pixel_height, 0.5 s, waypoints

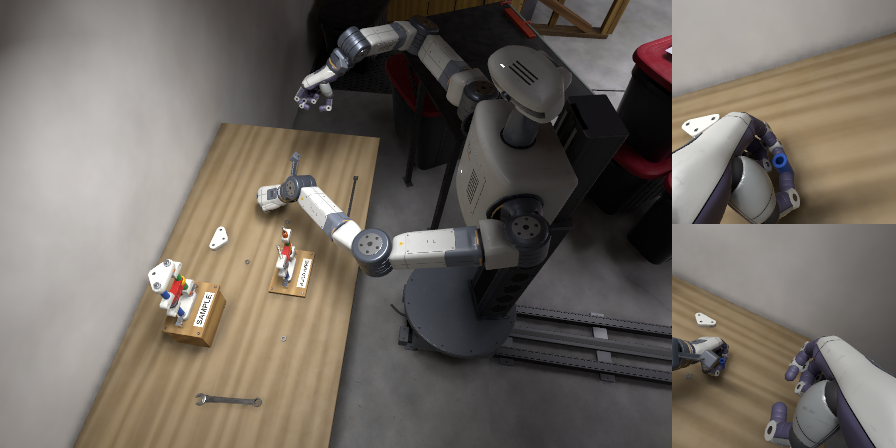R -100 878 998, -8 95 -31, -99 -4 16, 15, tips 18 25 107, 17 68 108, 7 43 74, -10 40 66, -21 39 59. L -254 1133 862, -5 93 37, 100 5 1, 4, tips 18 -32 107, 19 -59 108, 6 -43 68, -10 -40 61, -21 -40 55. Base. Camera 1157, -3 83 56, 100 4 0

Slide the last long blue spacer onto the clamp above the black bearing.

R313110279500500500501t500499500i500500500m500500500r500500500l500500500 L271203097500499500496t501492497i501509496m500500496r500499496l500499497 B500500500
